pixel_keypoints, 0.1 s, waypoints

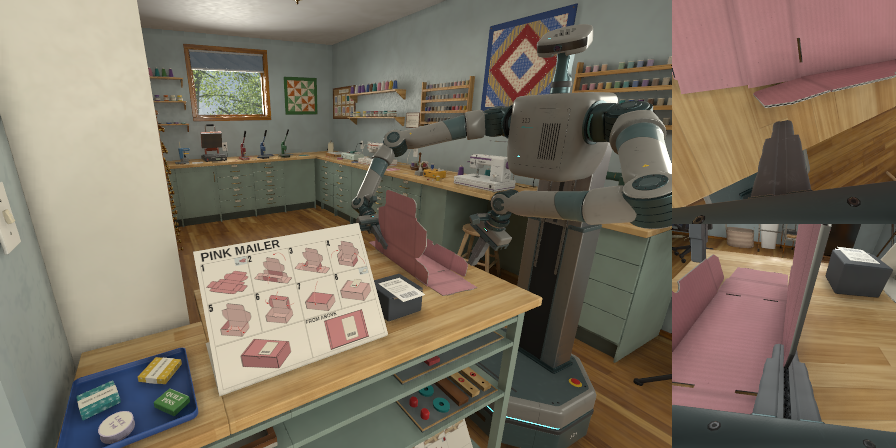R 202 85 1355, 34 66 -67, -93 13 -35, 2. L 482 131 1197, -14 76 63, -34 -64 69, 0. Base. Camera 544, -1 -95 -30

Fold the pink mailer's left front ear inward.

R537502500551530499548531502 L646522508631556508635562508 B500500500
